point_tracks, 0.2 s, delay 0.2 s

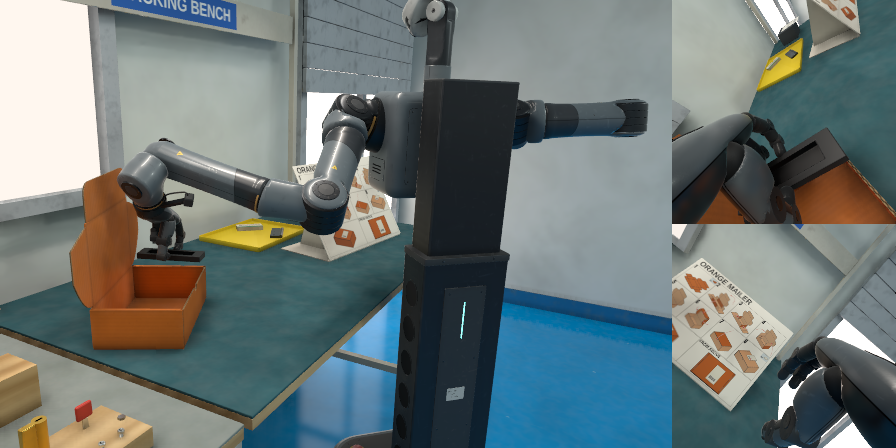R 391 -173 1711, -40 82 40, -78 -54 32, 52, tips 17 12 124, 27 81 124, 6 81 125, -13 40 67. L -369 72 1145, -4 97 26, 4 26 -97, 21, tips 16 -20 108, 26 -70 109, 6 -45 64, -13 -42 57. Base. Camera 1299, 4 -97 -24
0: (471.3, 138.7, 1.663)
1: (462.2, 176.3, 1.700)
2: (443.7, 165.3, 1.723)
3: (0.017, 0.012, 0.124)
4: (0.027, 0.081, 0.124)
5: (0.006, 0.081, 0.125)
6: (-0.013, 0.040, 0.067)
10: (166.3, 202.6, 1.114)
11: (166.3, 258.4, 1.125)
12: (171.3, 252.5, 1.165)
13: (0.016, -0.020, 0.108)
14: (0.026, -0.070, 0.109)
15: (0.006, -0.045, 0.064)
16: (-0.013, -0.042, 0.057)
base: (0.000, 0.000, 0.000)

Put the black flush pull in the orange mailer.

0: (471.4, 138.8, 1.663)
1: (462.2, 176.4, 1.700)
2: (443.7, 165.3, 1.723)
4: (0.027, 0.080, 0.125)
5: (0.006, 0.080, 0.125)
10: (151.3, 210.0, 1.053)
11: (152.8, 267.6, 1.071)
12: (156.0, 263.5, 1.096)
13: (0.018, -0.030, 0.105)
14: (0.025, -0.058, 0.103)
base: (0.000, 0.000, 0.001)
